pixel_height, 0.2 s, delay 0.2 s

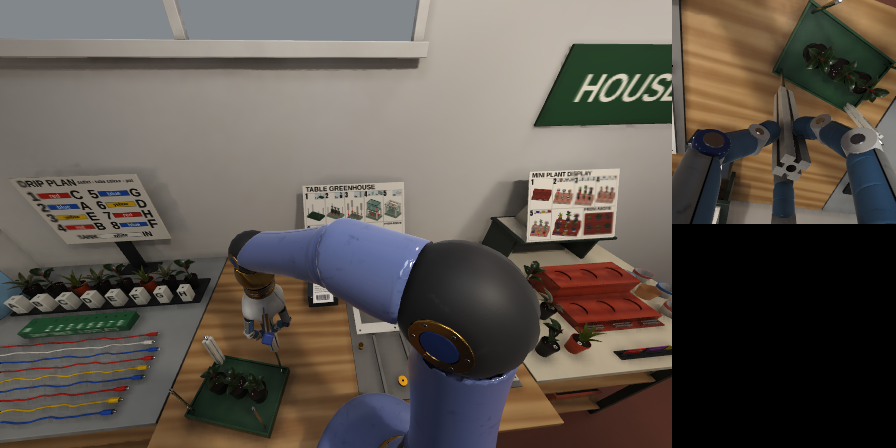R -160 517 297, -5 100 2, -98 -6 17, 15, tips 0 -12 146, 15 8 146, -15 8 146. Base. Camera 805, 0 58 81, 100 0 0

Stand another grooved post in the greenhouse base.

R269327280500500500486t501504498i478495488m521496489
